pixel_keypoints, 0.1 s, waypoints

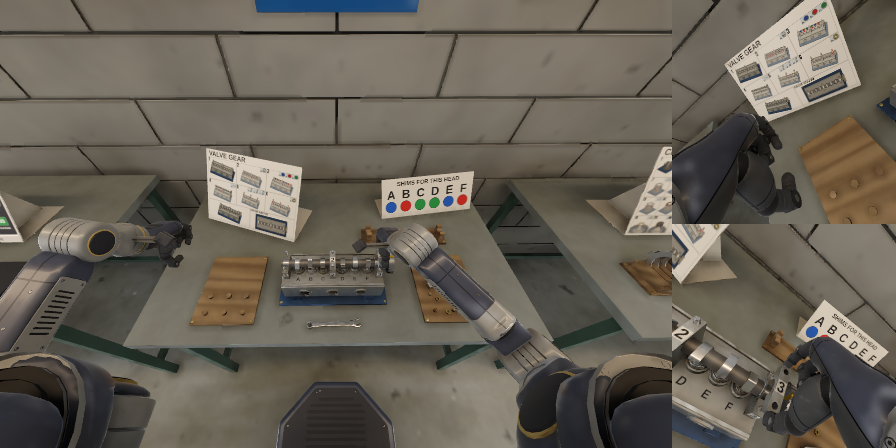R 135 92 673, -1 65 76, -2 -76 65, 42, tips 16 8 124, 15 86 126, 6 45 63, -10 43 56, -22 42 51. L -402 75 598, 0 66 76, 1 76 -66, 20, tips 17 -22 106, 17 -72 108, 6 -43 74, -10 -40 66, -22 -39 60. Base. Head 0 49. Camera 743, 0 -66 -75

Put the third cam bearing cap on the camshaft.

R551506503545555509542534495t501511500i501488500m500500500r500500500l501499501 L323496500345552496354529504t500500500i500499500m500500500r500500500l500500500 B500500500 E498500
